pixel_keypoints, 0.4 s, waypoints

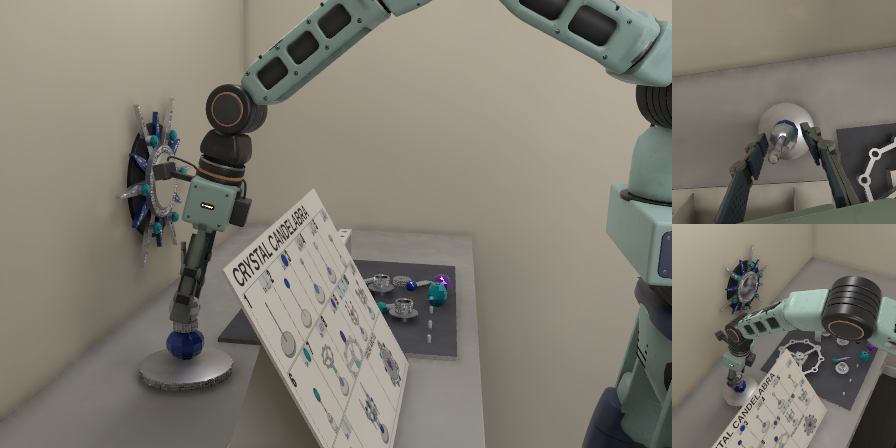R -212 107 1070, -28 93 22, 1 -23 97, 58. Base. Camera 1268, 2 -97 -23

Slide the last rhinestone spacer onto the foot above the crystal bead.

R400455499375585502384562498 B500500500
